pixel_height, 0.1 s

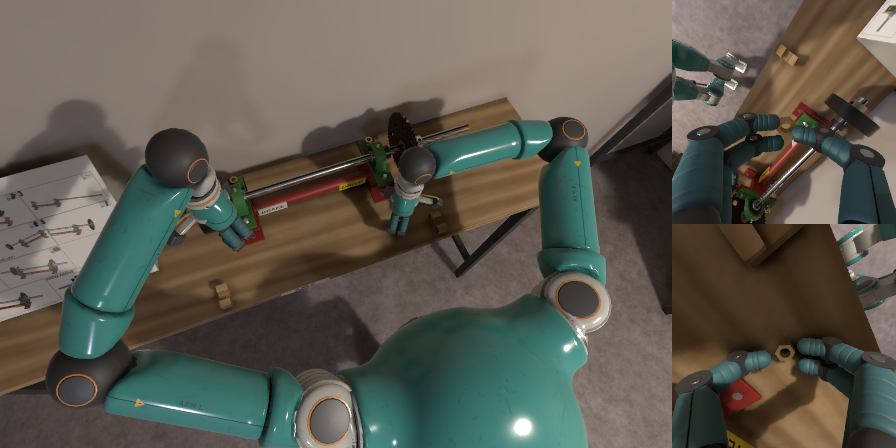R 164 842 404, -1 100 -1, -20 -2 -98, 25, tips 0 -22 129, 12 21 130, -12 21 131. L -189 615 266, 1 100 1, -79 0 61, 9, tips 0 16 130, 12 -12 131, -12 -7 130. Base. Camera 841, 1 91 42, 100 -1 0

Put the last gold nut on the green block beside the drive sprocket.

R395218000500500500491t500505500i500493500m500493500 L226231225500500500491t500498499i500506497m500500500 B500500500
